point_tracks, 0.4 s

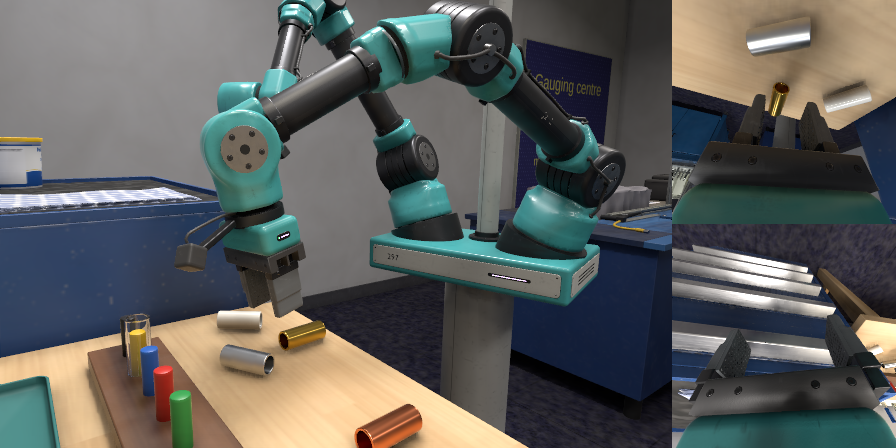R -188 -53 950, -1 99 17, 82 10 -57, 94. L -77 92 575, 17 95 27, -69 -8 72, 44. Camera 257, 1 -99 -17
0: (241.5, 137.9, 0.930)
1: (224.2, 195.5, 0.982)
2: (263.4, 199.3, 0.917)
10: (251.7, 204.2, 0.543)
11: (258.1, 291.9, 0.598)
12: (288.9, 301.9, 0.552)

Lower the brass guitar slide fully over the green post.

10: (255.8, 220.8, 0.538)
11: (281.0, 293.6, 0.614)
12: (310.7, 305.7, 0.566)
